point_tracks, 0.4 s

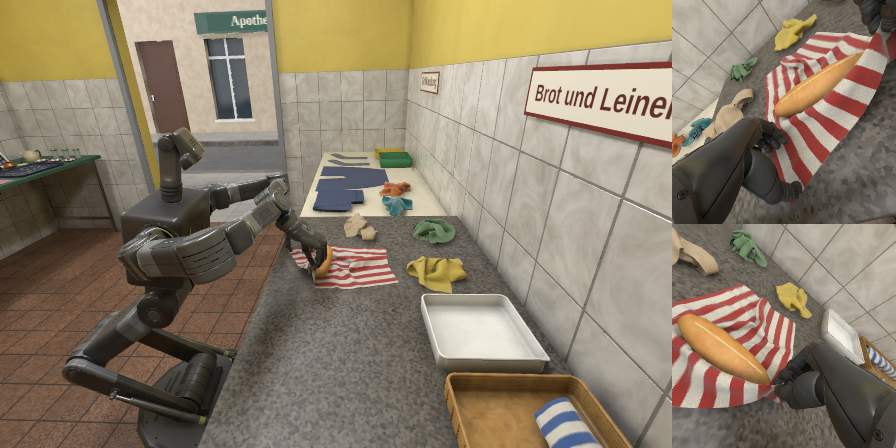R -65 120 1031, 3 91 42, 100 -3 -2, 0, tips 14 40 125, 21 50 125, 3 49 125, -13 47 122, -28 49 110. L -133 92 1243, 3 91 41, -100 6 -6, 60, tips 15 -9 124, 21 -85 125, 4 -84 126, -13 -85 122, -27 -87 109. Base. Camera 604, -3 -91 -41
0: (311.7, 226.7, 0.981)
1: (310.8, 261.5, 1.031)
2: (317.2, 261.4, 1.031)
3: (0.014, 0.040, 0.125)
4: (0.021, 0.050, 0.125)
5: (0.003, 0.049, 0.125)
6: (-0.013, 0.047, 0.122)
7: (-0.028, 0.049, 0.110)
10: (297.3, 218.1, 1.194)
11: (289.0, 248.0, 1.240)
12: (310.4, 246.7, 1.245)
13: (0.015, -0.009, 0.124)
14: (0.021, -0.085, 0.125)
15: (0.004, -0.084, 0.126)
16: (-0.013, -0.085, 0.122)
17: (-0.027, -0.087, 0.109)
base: (0.000, 0.000, 0.000)

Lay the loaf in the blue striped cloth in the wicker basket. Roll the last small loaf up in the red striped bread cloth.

3: (0.020, 0.076, 0.105)
4: (0.019, 0.029, 0.114)
5: (0.005, 0.040, 0.120)
10: (297.4, 219.1, 1.195)
11: (289.1, 249.0, 1.242)
12: (310.4, 247.6, 1.247)
15: (0.004, -0.085, 0.125)
16: (-0.013, -0.085, 0.121)
